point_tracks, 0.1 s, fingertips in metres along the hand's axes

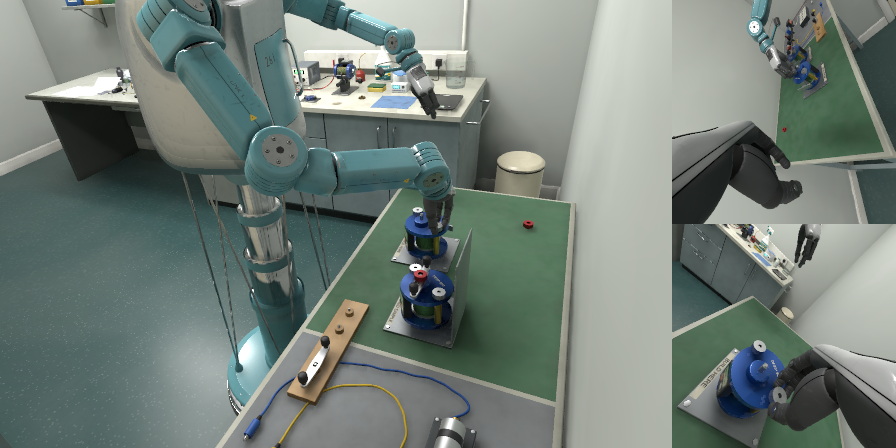R 228 4 999, 9 84 53, 55 -48 68, 15, tips 15 32 124, 24 63 125, 6 61 125. L 277 -326 1302, 41 72 56, -25 -50 83, 11, tips 16 -28 124, 16 -65 125, 6 -43 74. Base. Camera 656, -9 -84 -53
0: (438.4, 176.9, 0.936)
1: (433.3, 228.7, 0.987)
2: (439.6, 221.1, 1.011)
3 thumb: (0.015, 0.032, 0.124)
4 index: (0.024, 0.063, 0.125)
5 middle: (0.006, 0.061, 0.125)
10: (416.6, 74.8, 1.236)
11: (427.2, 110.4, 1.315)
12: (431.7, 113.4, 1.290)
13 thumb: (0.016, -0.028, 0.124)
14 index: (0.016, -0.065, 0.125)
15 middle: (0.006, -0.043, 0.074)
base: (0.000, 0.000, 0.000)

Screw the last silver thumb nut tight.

0: (437.9, 176.7, 0.936)
1: (433.0, 226.3, 0.996)
2: (439.8, 223.0, 1.004)
3 thumb: (0.017, 0.046, 0.119)
4 index: (0.023, 0.055, 0.123)
5 middle: (0.006, 0.054, 0.122)
10: (416.7, 74.8, 1.236)
11: (427.2, 110.4, 1.315)
12: (431.7, 113.5, 1.290)
14 index: (0.015, -0.065, 0.125)
